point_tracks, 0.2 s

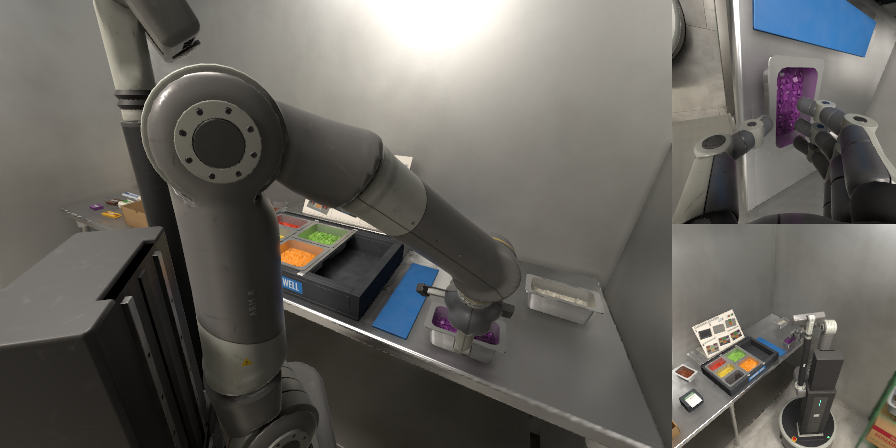R 286 222 660, 24 58 78, 39 -79 47, 28, tips 0 -27 176, 30 25 178, 0 25 178, -30 25 178. Base. Camera 572, 1 -92 -40
0: (470.9, 303.6, 0.566)
1: (462.7, 334.2, 0.649)
2: (466.7, 313.4, 0.671)
3: (0.000, -0.027, 0.176)
4: (0.030, 0.025, 0.178)
5: (0.000, 0.025, 0.178)
6: (-0.030, 0.025, 0.178)
base: (0.000, 0.000, 0.000)

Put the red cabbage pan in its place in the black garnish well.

0: (469.6, 312.7, 0.573)
1: (461.6, 341.3, 0.656)
2: (465.4, 320.4, 0.679)
